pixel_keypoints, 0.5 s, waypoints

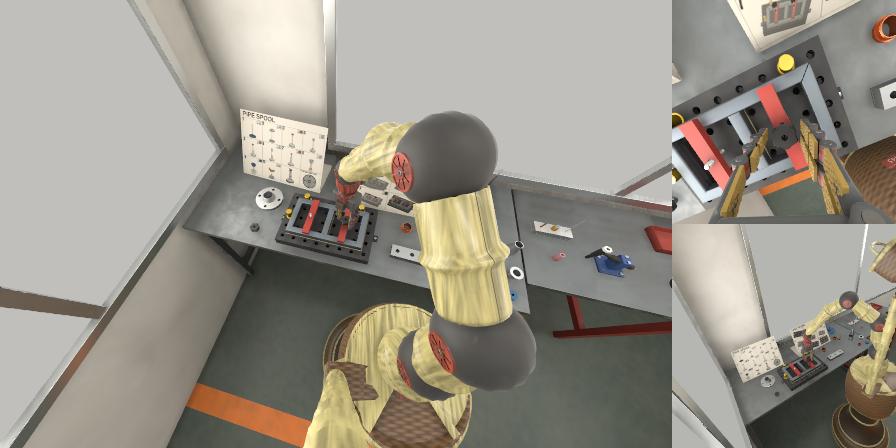R 39 -19 904, 0 49 87, 80 52 -30, 52. Base. Camera 891, 0 -49 -87

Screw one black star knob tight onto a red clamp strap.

R510466500505492488513491512 B500500500
